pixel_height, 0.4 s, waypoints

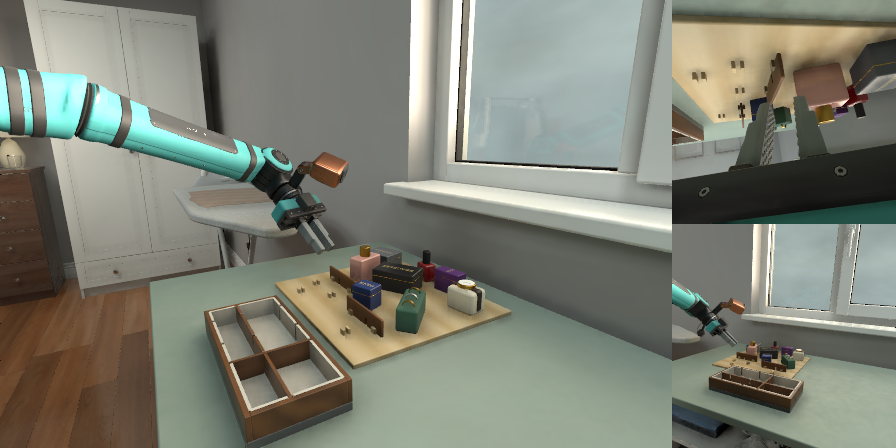R -32 220 744, 55 68 -48, 66 0 75, 20. Camera 297, -1 23 97, 100 3 0

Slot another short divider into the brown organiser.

R331244086499534500500
